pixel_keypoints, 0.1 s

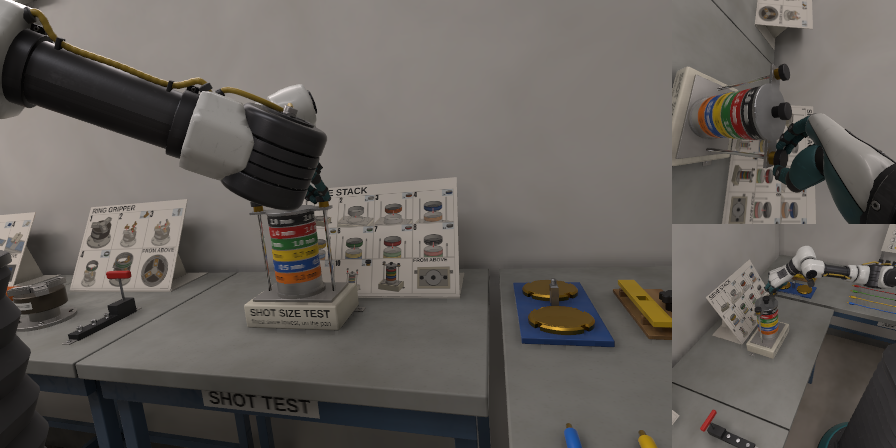R -35 -59 929, 55 71 43, -56 -7 83, 22, tips 13 28 124, 23 63 124, 6 65 125, -10 43 56, -22 42 51. Base. Camera 367, -11 -98 -17

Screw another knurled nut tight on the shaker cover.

R446393525485458506483457496t506530489i498488496m500485494r500500500l500500500 B500500500
